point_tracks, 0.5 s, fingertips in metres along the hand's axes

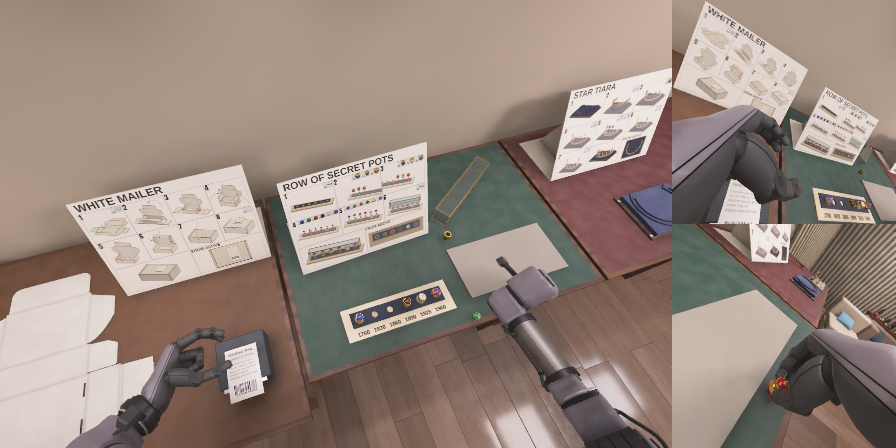R 517 185 864, 0 49 87, 92 -34 19, 12, tips 15 34 124, 22 61 125, 5 60 125, -12 42 58, -28 40 53. L -225 247 598, 84 -8 54, 46 63 -62, 48, tips 15 -15 124, 23 -79 125, 5 -78 126, -11 -41 66, -27 -38 59. Base. Head -17 60. Camera 877, 0 -50 -87
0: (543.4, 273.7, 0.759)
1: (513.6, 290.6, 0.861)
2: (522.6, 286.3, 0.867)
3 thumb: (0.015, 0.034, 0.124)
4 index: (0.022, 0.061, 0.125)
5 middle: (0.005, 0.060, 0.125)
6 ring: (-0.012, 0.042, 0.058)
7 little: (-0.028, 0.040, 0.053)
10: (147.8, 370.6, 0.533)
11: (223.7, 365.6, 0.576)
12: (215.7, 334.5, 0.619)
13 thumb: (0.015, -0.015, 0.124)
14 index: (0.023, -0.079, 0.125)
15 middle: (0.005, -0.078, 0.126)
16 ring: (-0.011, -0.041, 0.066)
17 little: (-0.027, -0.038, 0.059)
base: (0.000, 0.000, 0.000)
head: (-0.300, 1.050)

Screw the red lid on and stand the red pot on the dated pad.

0: (544.1, 272.8, 0.756)
1: (515.4, 288.6, 0.859)
2: (522.0, 287.4, 0.861)
3 thumb: (0.017, 0.053, 0.118)
4 index: (0.021, 0.052, 0.122)
5 middle: (0.005, 0.050, 0.121)
6 ring: (-0.012, 0.043, 0.056)
7 little: (-0.028, 0.041, 0.051)
10: (147.5, 370.6, 0.533)
11: (223.5, 365.5, 0.576)
12: (215.5, 334.5, 0.619)
15 middle: (0.005, -0.079, 0.125)
16 ring: (-0.012, -0.041, 0.065)
